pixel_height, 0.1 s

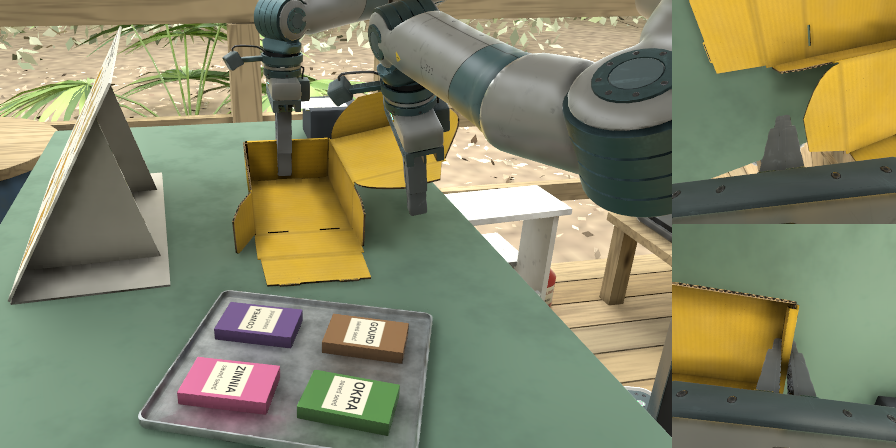R -88 409 1119, 0 100 1, -18 -1 98, 9. L 117 361 844, 14 94 30, -16 -28 95, 0. Base. Camera 434, 1 42 91, 100 -1 0

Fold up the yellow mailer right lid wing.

R284171016500499499495 L415204072501493499500 B500500500
